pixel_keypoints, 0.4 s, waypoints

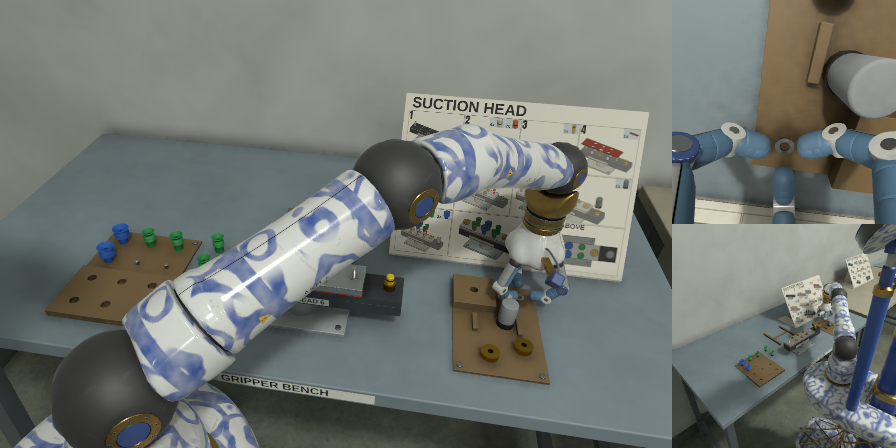R 317 121 907, -1 80 60, -87 -31 39, 24, tips 0 -20 133, 17 10 133, -17 10 132. Base. Camera 1494, 1 -81 -59

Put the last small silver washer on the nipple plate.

R698528506693614507670602504i500500500m500500500
